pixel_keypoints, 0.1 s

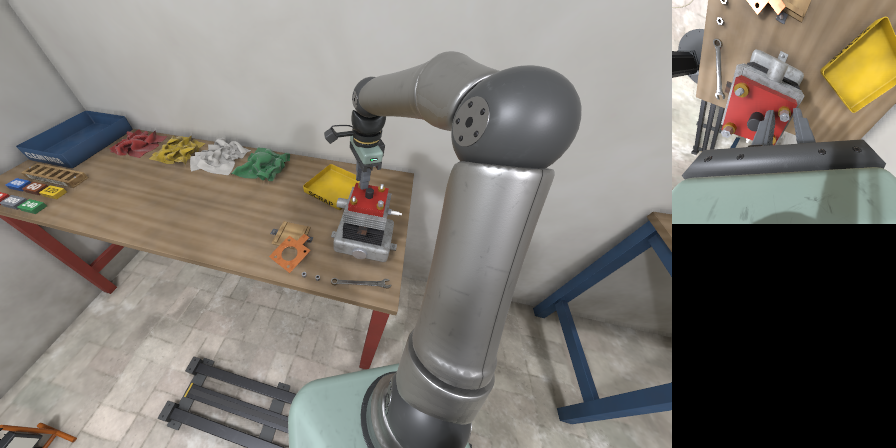R 72 -119 721, 0 66 75, -26 -73 64, 26. Head -10 48. Camera 680, 0 -66 -75

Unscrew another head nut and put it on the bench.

R529376500528442500522426500 E499500
